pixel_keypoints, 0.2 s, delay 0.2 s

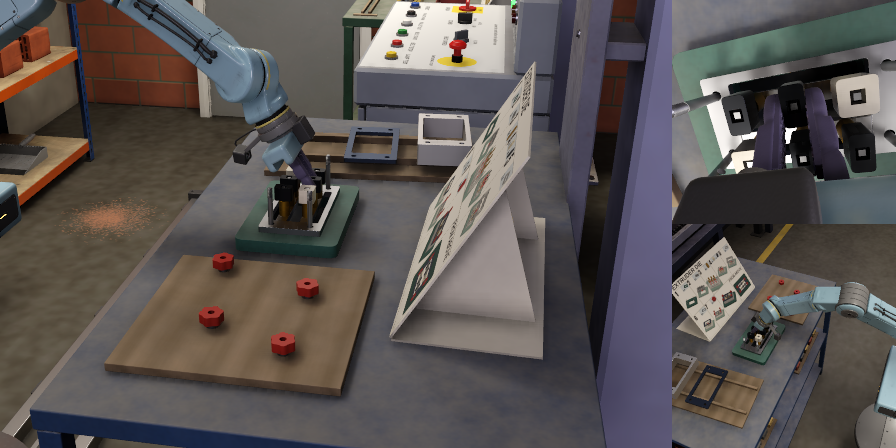R -40 -73 1414, 51 81 29, -18 42 -89, 15. Base. Camera 615, 0 -90 -43

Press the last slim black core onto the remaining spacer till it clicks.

R437348503477438499475445508 B500500500
